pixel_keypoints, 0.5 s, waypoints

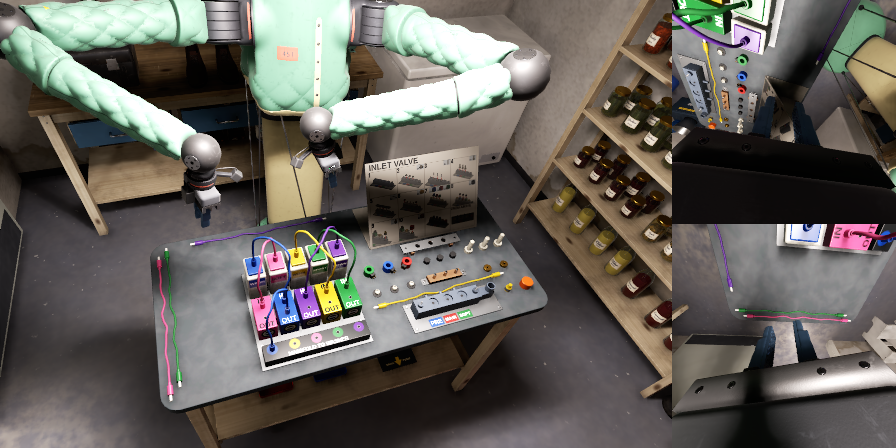R -346 -15 1148, -20 70 69, 57 65 -50, 26. L -15 -129 1278, 16 57 81, -37 -72 58, 26. Base. Camera 1210, 8 -65 -76

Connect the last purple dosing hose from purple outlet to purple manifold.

R369413638352450614354466612 L463393597482416586487430587 B500500500
